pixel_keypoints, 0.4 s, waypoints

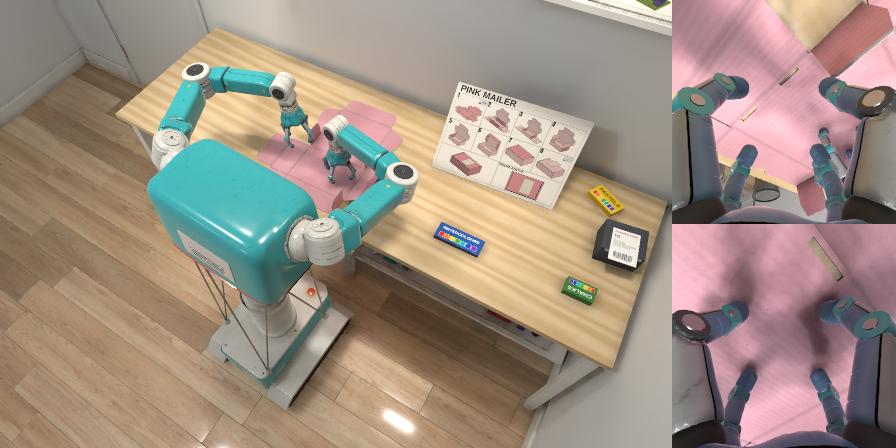R 13 -183 1661, 5 54 84, -52 73 -44, 75, tips 0 -44 123, 44 0 123, 0 44 123, -45 0 123. L -129 -307 1653, 18 58 79, 51 -74 43, 75, tips 0 44 123, 44 0 123, 0 -44 123, -44 0 124. Base. Camera 1322, -5 -53 -84

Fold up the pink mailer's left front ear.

R501391506509413505497437508t500500500i499500501m500500501r494500501 L433360489451383491434413488t500500500i500500500m500499501r501500500 B500500500
